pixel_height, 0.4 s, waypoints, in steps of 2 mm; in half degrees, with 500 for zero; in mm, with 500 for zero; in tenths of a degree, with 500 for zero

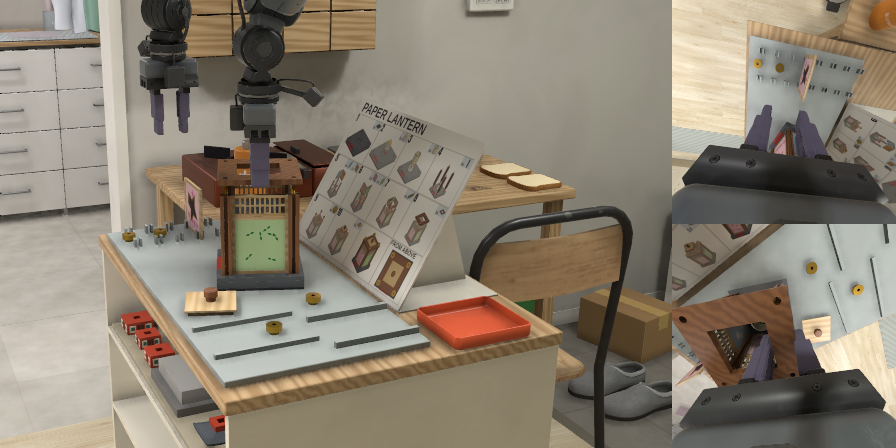R -117 400 1484, 0 100 0, 11 0 -99, 31. L -295 369 1709, 0 100 0, 90 0 44, 35. Base. Camera 1362, 0 31 95, 100 -2 0

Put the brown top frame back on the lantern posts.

R259179478500500500469 L170125497 B500500500
